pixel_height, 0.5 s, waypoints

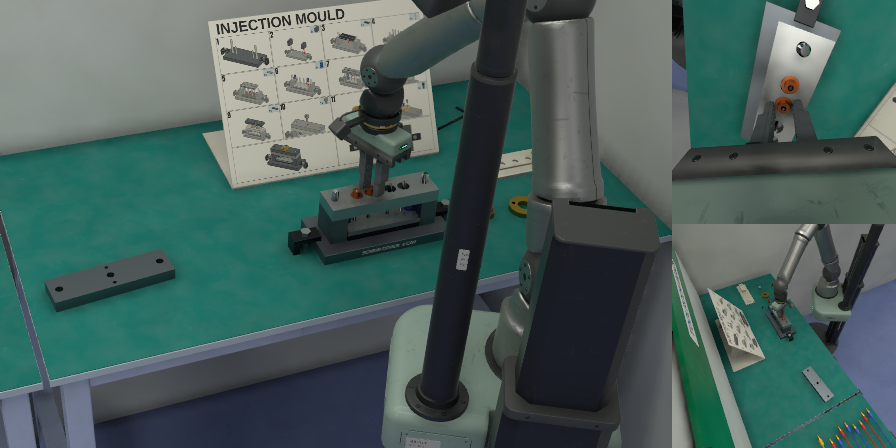R 132 1067 1506, 0 100 0, -71 0 71, 21. Base. Camera 1173, 4 61 79, 100 -7 0

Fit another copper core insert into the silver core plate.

R386166139500513500501
